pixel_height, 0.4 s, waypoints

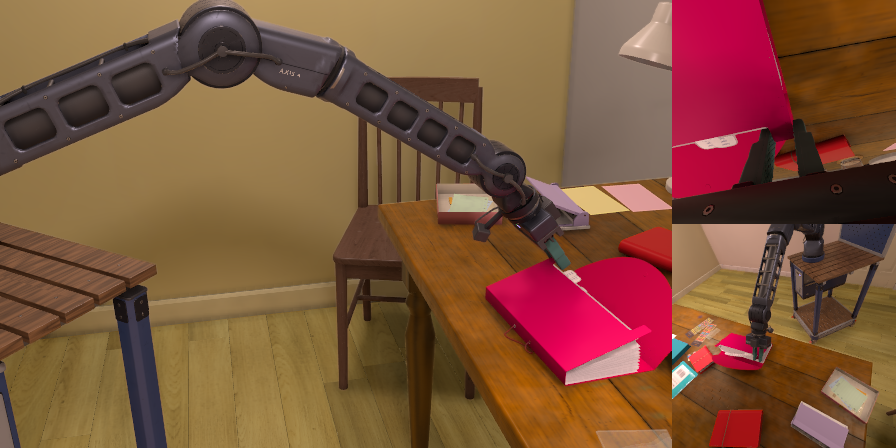R 375 622 1318, 56 82 14, -24 0 97, 21. Camera 689, -1 38 92, 100 4 0

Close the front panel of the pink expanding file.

R573264063499512503498
